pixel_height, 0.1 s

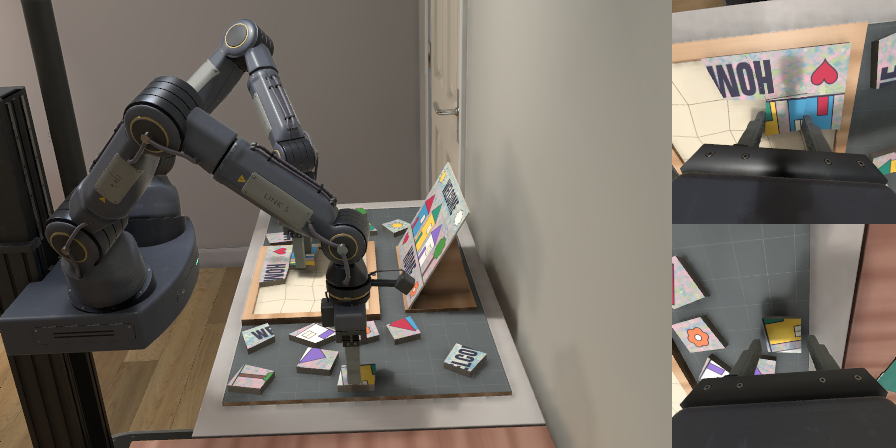R -10 651 951, 0 100 0, -1 0 -100, 66. L -108 655 1362, 0 100 0, 20 0 98, 52. Base. Camera 697, -2 39 92, 100 6 0

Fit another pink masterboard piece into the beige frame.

R353361046 L303255042500500500515 B500500500
